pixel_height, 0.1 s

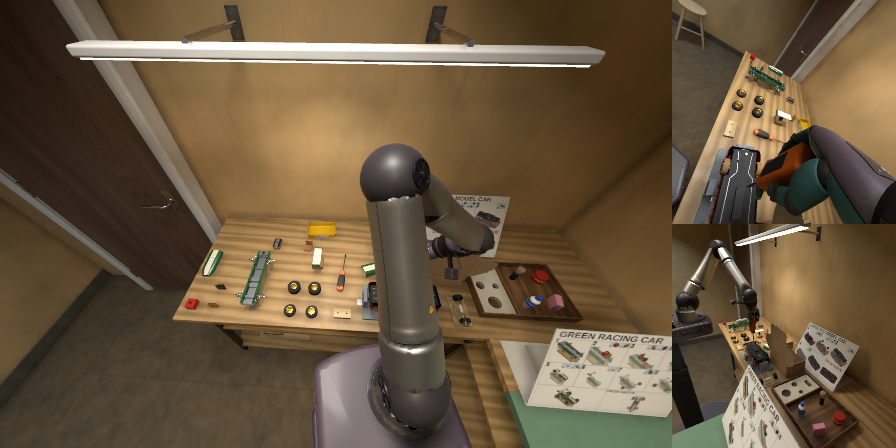R 233 634 390, -1 100 2, -89 -1 45, 36, tips 17 21 124, 21 72 125, 4 71 125, -13 69 121, -28 67 109. Base. Camera 926, 0 73 68, 100 0 0

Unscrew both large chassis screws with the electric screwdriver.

R385267282500495501485t501534488i499481495m500489496r501496499l500500500 B500500500
